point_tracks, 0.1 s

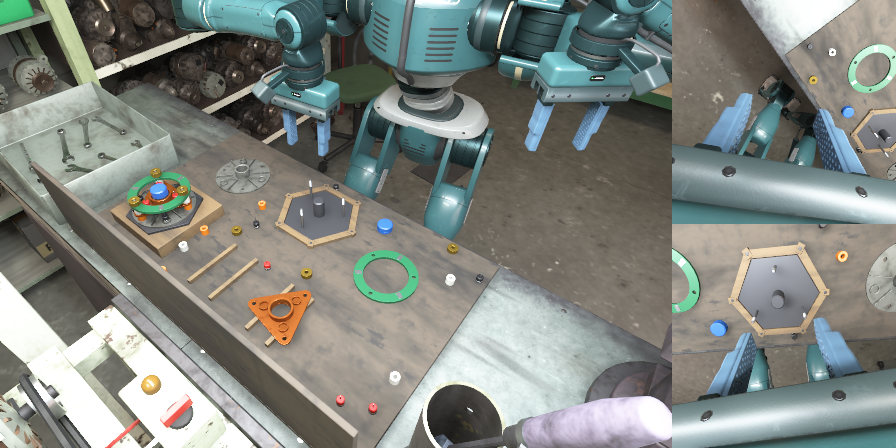R -52 -150 777, 0 70 71, -86 -37 36, 57. L 319 -121 613, -1 70 71, -100 3 -3, 61. Base. Camera 650, 0 -70 -71
0: (303.0, 79.7, 0.692)
1: (324.4, 147.8, 0.763)
2: (289.4, 135.3, 0.791)
10: (592.1, 57.8, 0.528)
11: (528.4, 139.8, 0.612)
12: (583.2, 138.8, 0.614)
base: (0.000, 0.000, 0.000)

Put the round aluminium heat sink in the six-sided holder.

0: (290.1, 83.3, 0.716)
1: (309.4, 148.0, 0.790)
2: (280.8, 137.5, 0.814)
10: (601.4, 29.6, 0.498)
11: (545.9, 119.7, 0.582)
12: (577.9, 118.9, 0.584)
